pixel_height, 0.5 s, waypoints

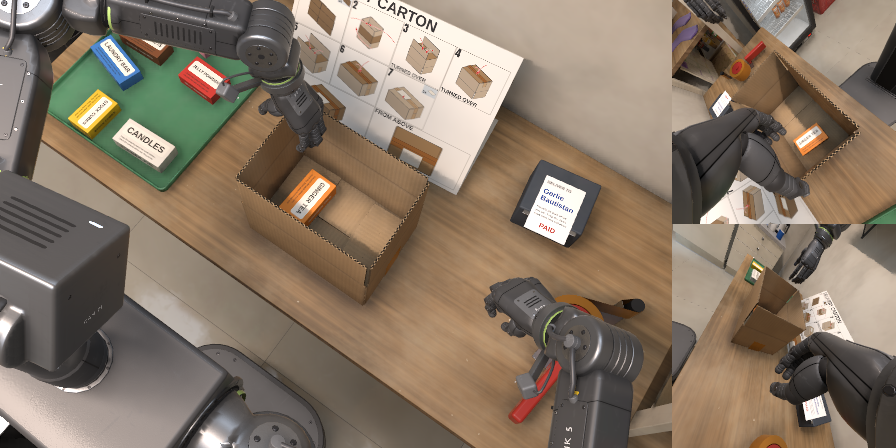R 230 909 213, -1 100 0, -49 -1 87, 12, tips 13 27 104, 18 52 105, 3 52 105, -10 52 102, -23 54 92. L -82 908 513, -32 92 24, -74 -40 54, 67, tips 13 1 104, 18 -79 105, 3 -79 106, -11 -79 102, -23 -80 90. Base. Camera 1182, 0 93 36, 100 0 0

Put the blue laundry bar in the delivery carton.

R500317273500500500501t500500500i500500500l500500500 L197082202487449482501t500500500i500499500m500499500r501499500l500500500 B500500500
